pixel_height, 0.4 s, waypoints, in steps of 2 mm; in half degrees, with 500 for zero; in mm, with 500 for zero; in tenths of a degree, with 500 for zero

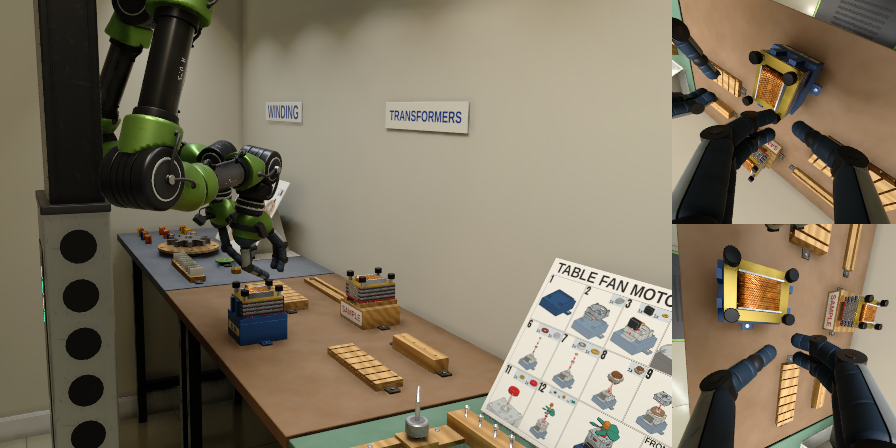R -137 345 1391, 30 88 38, 69 -47 55, 16, tips 0 -17 146, 12 16 146, -12 17 147. L -212 345 1503, 44 86 -25, -58 49 65, 17, tips 0 17 145, 12 -17 147, -12 -16 147. Base. Camera 1340, 0 17 98, 100 -2 0

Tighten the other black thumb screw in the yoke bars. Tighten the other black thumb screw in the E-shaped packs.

R278270492483600542501t500500500i500500500m500500500 L234261493542599513499t500500500i500499500m500500500 B500500500
